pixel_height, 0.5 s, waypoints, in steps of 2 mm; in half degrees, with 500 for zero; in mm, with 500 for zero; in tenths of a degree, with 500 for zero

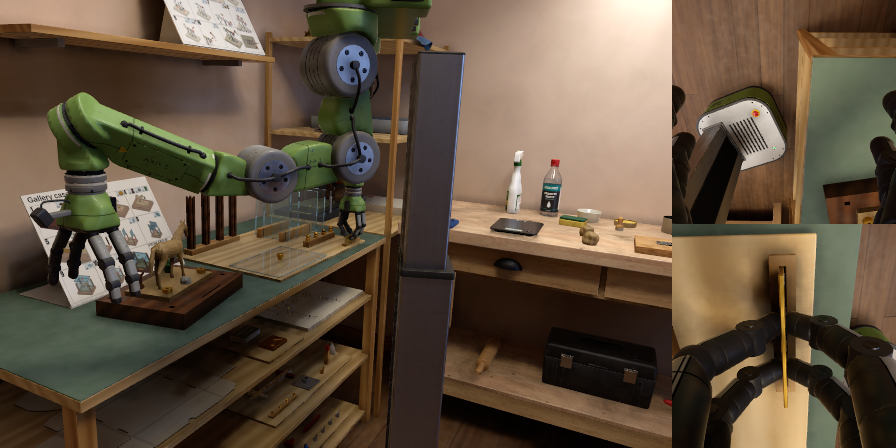R 76 497 1943, 0 100 0, 88 0 -48, 0, tips 18 -7 146, 18 7 146, -18 7 146, -18 -7 146. L -379 310 836, 0 100 0, -88 0 48, 126, tips 18 74 147, 18 -74 147, -18 -74 147, -18 74 147. Base. Camera 1356, 1 23 97, 100 -4 0

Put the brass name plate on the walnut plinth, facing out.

R345208479t500513494i500480490m500482490r500518490 L092282523500500500500 B500500500
